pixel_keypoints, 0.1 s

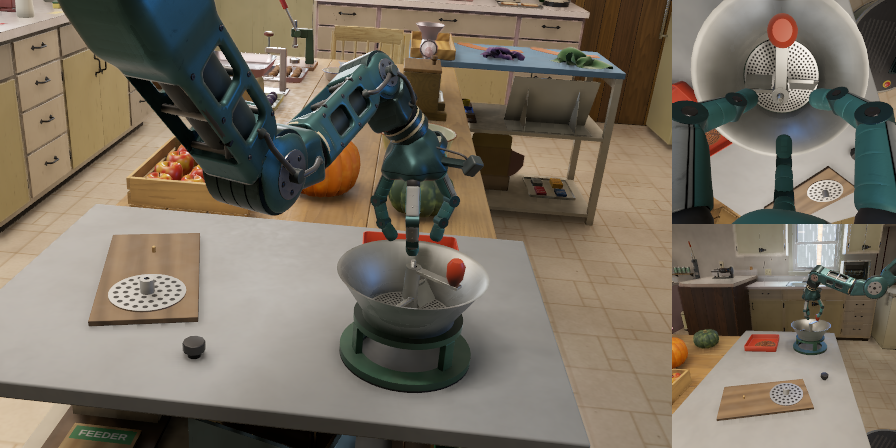R 113 18 1048, 2 94 34, -92 15 -36, 57, tips 0 -37 153, 32 18 153, -31 18 153. Base. Camera 1430, 5 -92 -40

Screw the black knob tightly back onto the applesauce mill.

R552387493574500496526513489t500499500i502501500m499501500 B500500500
